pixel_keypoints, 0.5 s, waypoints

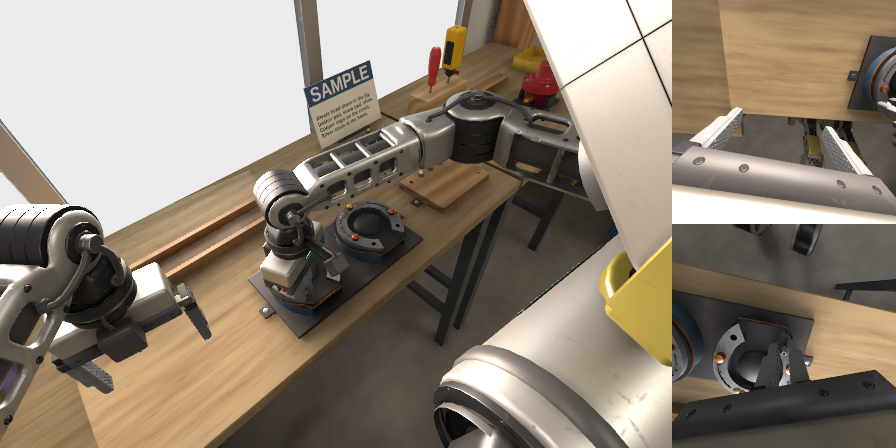R -57 113 613, 6 69 72, -41 67 -62, 13. L -222 160 443, 6 70 71, 84 -42 33, 110. Base. Camera 582, -6 -69 -72

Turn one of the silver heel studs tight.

R456528500471596484461598517 L270613500 B500500500
